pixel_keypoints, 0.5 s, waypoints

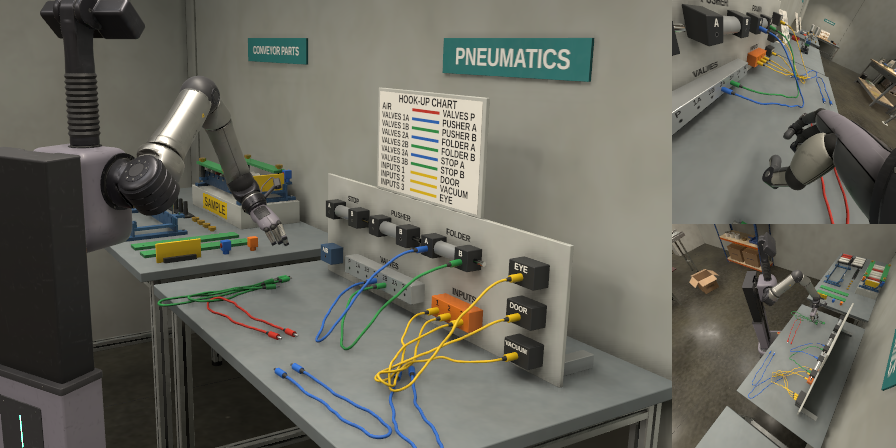R -129 52 1969, 43 84 34, 32 21 -92, 16, tips 14 19 91, 14 60 91, 5 36 62, -9 34 55. Base. Camera 1488, 1 -97 -23

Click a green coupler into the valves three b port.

R401514546422566542424571546t500500500i500500500m500500499r500500500 B500500500
